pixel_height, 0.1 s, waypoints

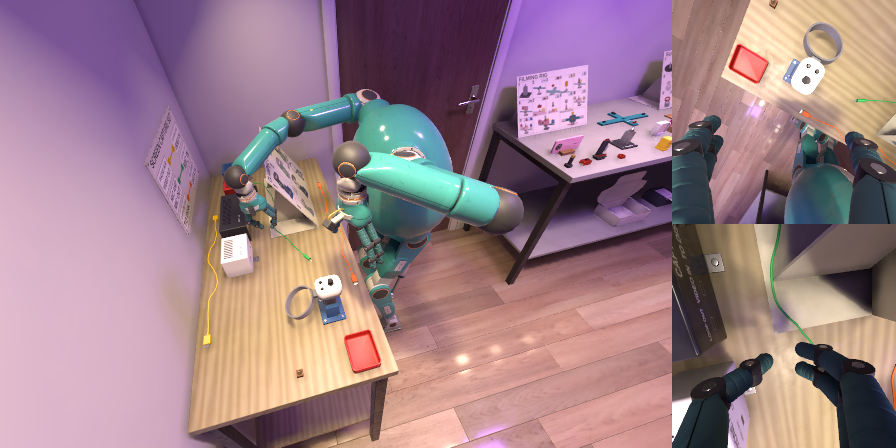R -306 746 794, 16 98 12, 98 -17 13, 23, tips 0 -20 145, 12 20 146, -12 19 146. L 9 542 493, 0 100 0, -65 0 76, 126, tips 0 75 145, 12 -74 147, -12 -74 147. Base. Camera 837, -5 69 72, 100 7 0

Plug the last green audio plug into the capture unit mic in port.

R278234083493471504500t500500500i500500500m500499500 L353243295500500499500 B500500500
